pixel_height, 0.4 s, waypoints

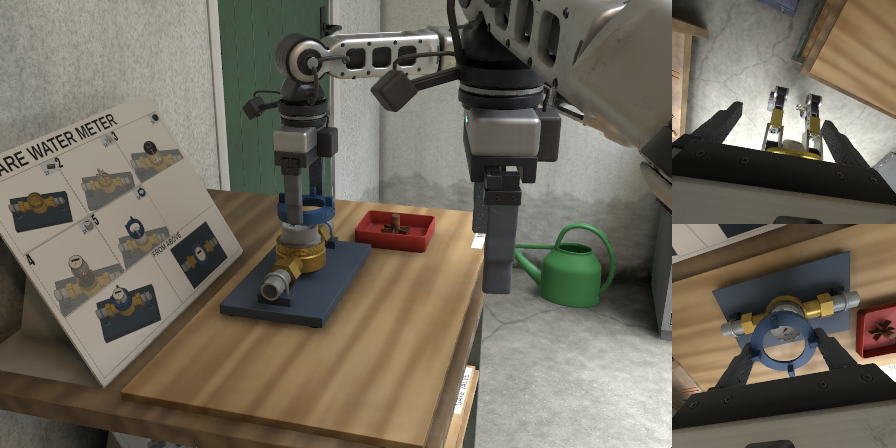R -47 384 1041, 0 100 0, 31 0 95, 81. L 124 254 585, 0 100 0, 10 0 99, 110. Base. Camera 526, 0 37 93, 100 1 0

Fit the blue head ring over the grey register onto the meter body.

R299208131500494501490 L489245272 B499500500
